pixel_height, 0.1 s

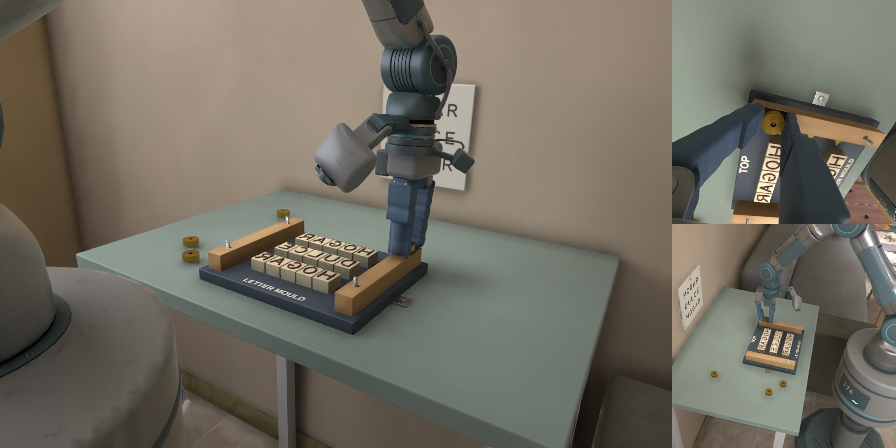R 98 254 650, -4 100 -6, -58 -7 -81, 26. Base. Camera 311, 1 32 95, 100 -2 0

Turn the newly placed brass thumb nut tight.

R398244057500542500489 B500500500
